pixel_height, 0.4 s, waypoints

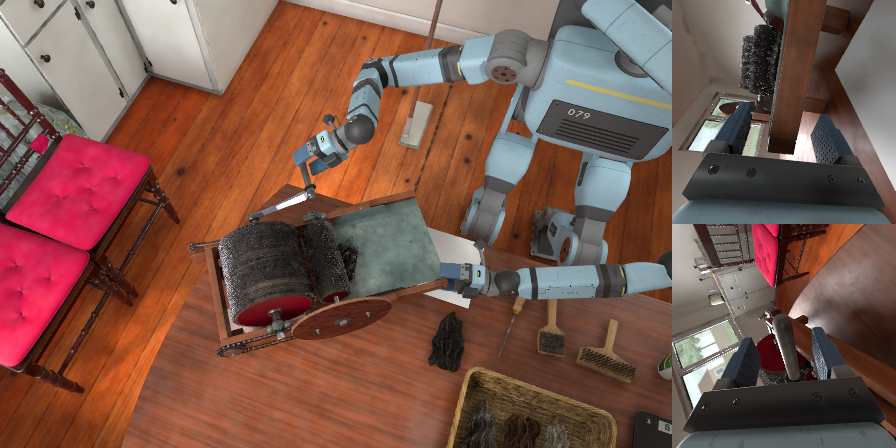R -92 1160 783, -82 53 -23, 51 85 14, 65. L 267 1298 512, -99 0 14, 0 100 0, 75. Camera 1420, -1 89 46, 100 1 0

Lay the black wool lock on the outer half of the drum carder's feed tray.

R332166296494489496500 L477275141500498500500
